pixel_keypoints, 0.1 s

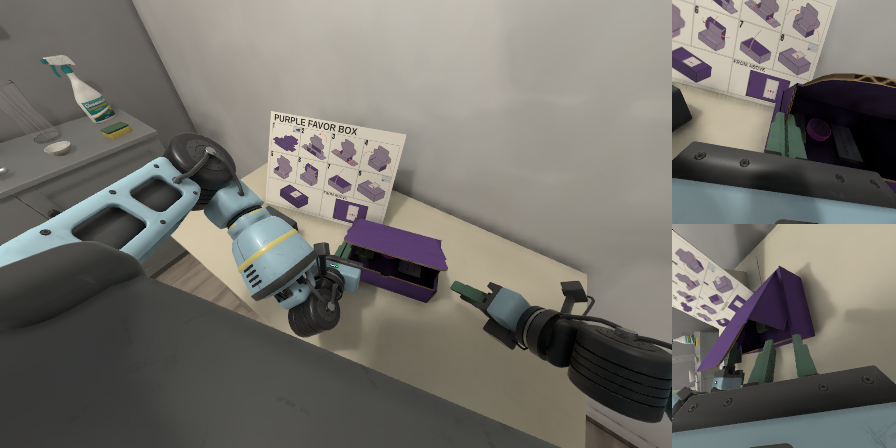R 256 137 450, -29 -12 95, 73 62 31, 25. L 28 55 564, 32 -49 81, 94 23 -24, 2. Base. Head 20 50. Camera 573, 0 -64 -77

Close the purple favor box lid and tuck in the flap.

R708641506626587478634609493 L494580501512531502507529499 B500500500
